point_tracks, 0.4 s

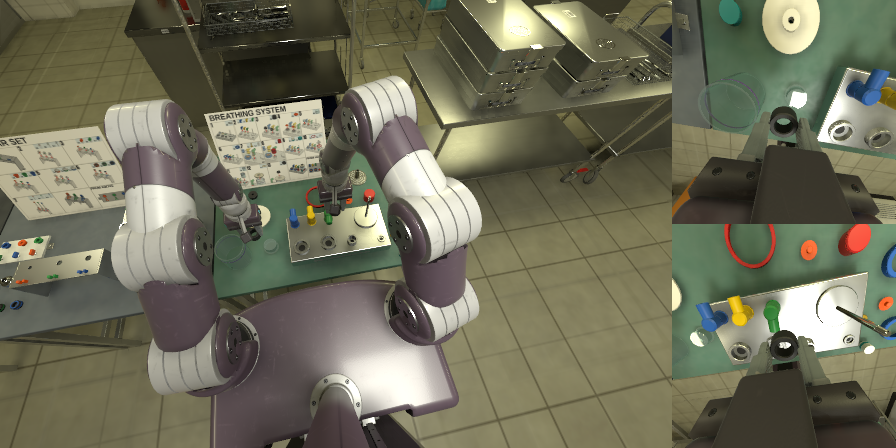R -4 -55 829, 0 46 89, 98 -16 9, 38. L -268 25 828, 0 46 89, 98 -18 9, 39. Base. Camera 889, 0 -47 -88
0: (333.7, 183.8, 0.723)
1: (324.8, 207.4, 0.827)
2: (342.6, 204.5, 0.832)
10: (239.5, 212.2, 0.722)
11: (261.0, 229.2, 0.831)
12: (242.6, 232.6, 0.826)
base: (0.000, 0.000, 0.000)

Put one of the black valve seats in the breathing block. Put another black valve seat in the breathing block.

0: (329.1, 209.2, 0.746)
1: (322.4, 228.8, 0.850)
2: (337.0, 226.4, 0.855)
10: (239.4, 212.2, 0.722)
11: (259.5, 229.4, 0.831)
12: (244.1, 232.3, 0.826)
